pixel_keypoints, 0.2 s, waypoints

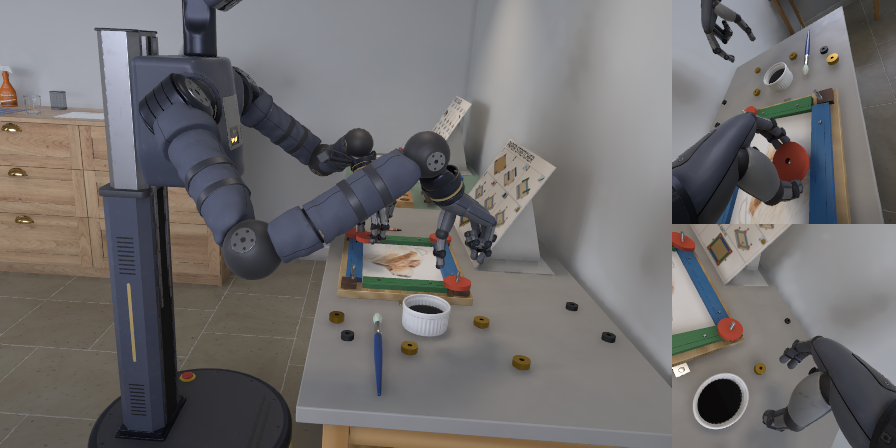R 221 61 973, -4 95 31, 89 -11 44, 68, tips 15 5 124, 24 89 125, 7 88 125, -10 40 66, -21 39 59. L 78 23 1276, -5 95 31, -45 -30 84, 51, tips 15 -12 125, 23 -78 125, 7 -78 125, -10 -43 56, -22 -41 51. Base. Camera 501, 4 -95 -31

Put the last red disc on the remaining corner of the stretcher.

R629452500603554501640544499t500500500i500500500m500500500r500500500l500500500 L529446453520517451532529459t500485499i499508499m500507499r500500500l500500500 B500500500
